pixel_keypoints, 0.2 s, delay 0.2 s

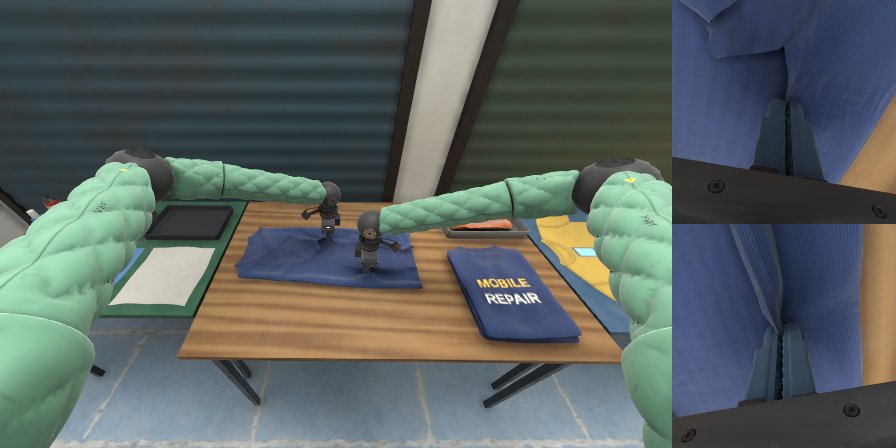R 107 158 849, 0 75 66, -2 66 -75, 2. L -29 54 964, 0 75 67, 0 -67 75, 2. Base. Head 0 41. Camera 1516, 0 -75 -67

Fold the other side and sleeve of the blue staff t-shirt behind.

R531527516528560510528563520 L491489494492522489492524499 E500500
